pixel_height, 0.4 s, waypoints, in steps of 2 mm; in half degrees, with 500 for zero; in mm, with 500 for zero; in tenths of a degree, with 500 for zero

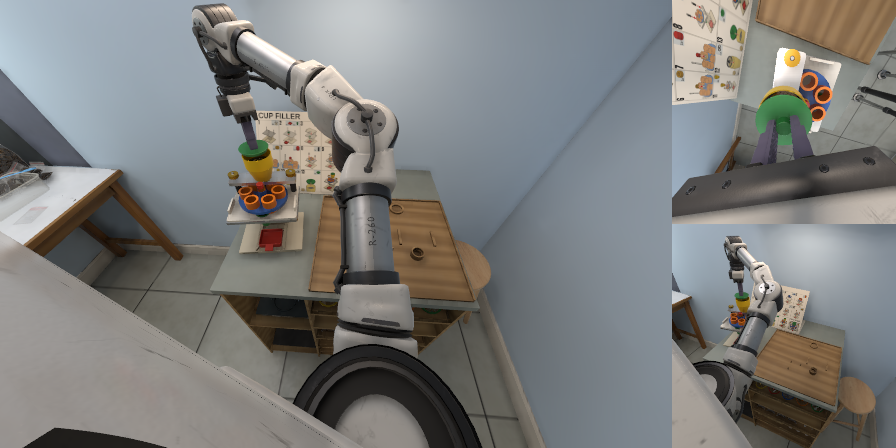R -219 289 549, 0 100 0, 46 0 -89, 19. Base. Camera 1399, 0 74 67, 100 0 0

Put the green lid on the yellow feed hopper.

R251142554500500500493
